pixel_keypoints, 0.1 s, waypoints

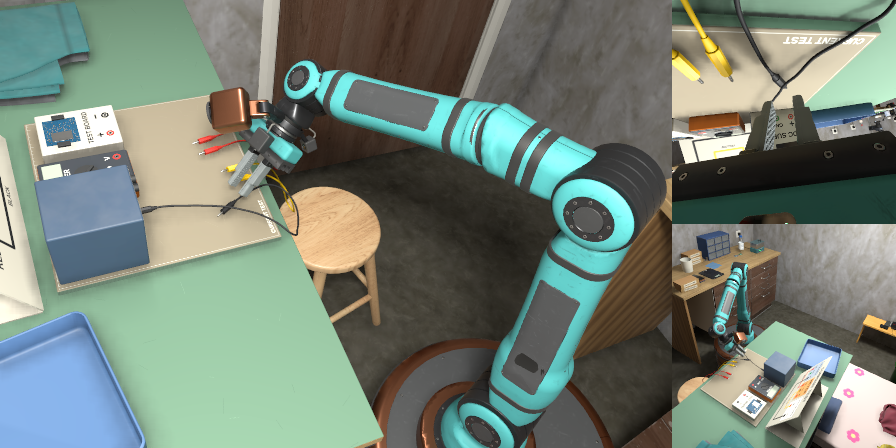R -178 -73 1221, -61 77 18, 68 62 -38, 22. Camera 986, 14 -62 -77

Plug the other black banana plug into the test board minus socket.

R432375525392447519408465522
